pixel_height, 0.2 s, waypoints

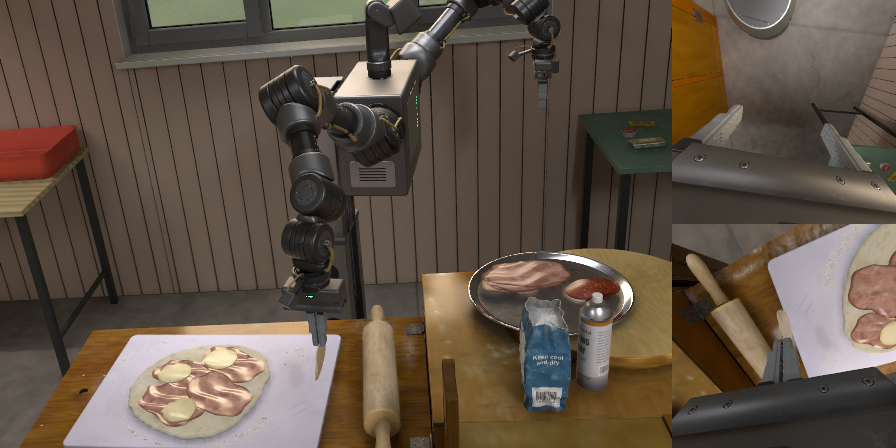R -103 802 1194, 0 100 0, -97 0 26, 2. L 549 670 2163, 0 100 0, 20 0 98, 110. Base. Camera 978, -4 43 90, 100 9 0

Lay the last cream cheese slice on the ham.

R280346159500500500498 L541097308500500500500 B500500500
